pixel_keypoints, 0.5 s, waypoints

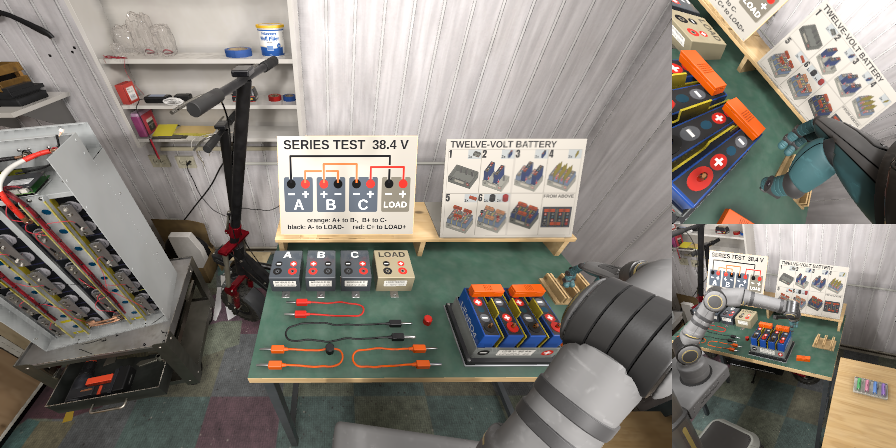R 545 156 615, 0 76 65, -6 -64 76, 42, tips 13 11 104, 17 66 106, 3 66 106. Base. Camera 689, 0 -76 -65

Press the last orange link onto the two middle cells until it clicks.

R791610550769675543744635546t500497500i500504500m500504500
